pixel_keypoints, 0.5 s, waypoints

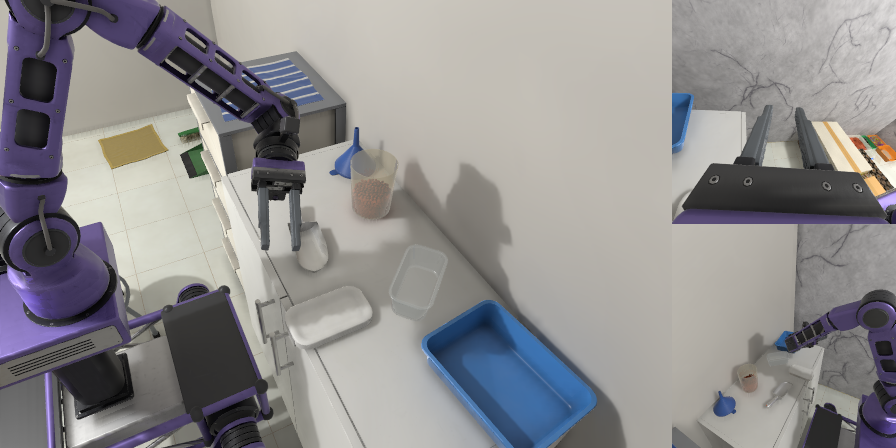R -80 25 679, 10 85 -51, -97 -5 -26, 33. Camera 799, 1 -71 -70

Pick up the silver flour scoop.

R442410703463494745435498750
